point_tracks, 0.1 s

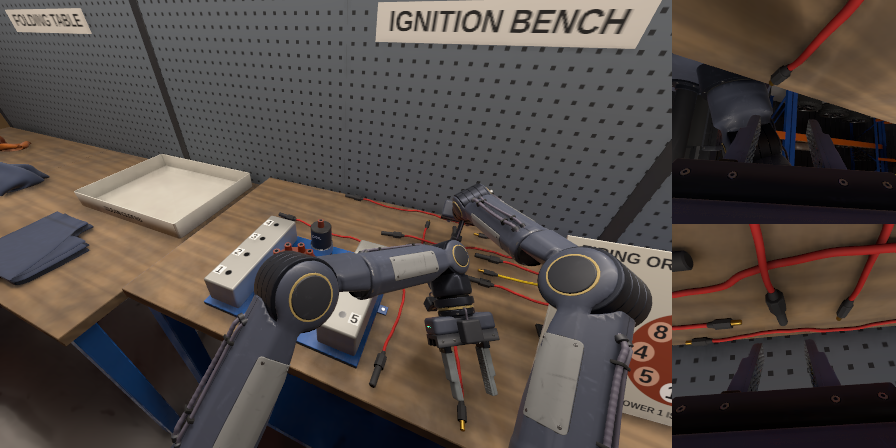R 383 -11 861, 27 18 94, -92 -24 31, 44. L 235 282 471, 11 95 -29, 99 -8 10, 50. Base. Camera 1433, 0 -80 -60
0: (464.1, 210.7, 0.748)
1: (468.6, 221.8, 0.851)
2: (447.0, 216.9, 0.871)
10: (455.8, 314.4, 0.506)
11: (491.6, 385.0, 0.475)
12: (453.2, 390.9, 0.468)
base: (0.000, 0.000, 0.000)

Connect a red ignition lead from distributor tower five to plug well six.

0: (462.6, 213.2, 0.754)
1: (467.3, 223.6, 0.857)
2: (445.8, 219.0, 0.877)
10: (455.1, 317.2, 0.512)
11: (490.4, 387.2, 0.480)
12: (452.4, 393.0, 0.473)
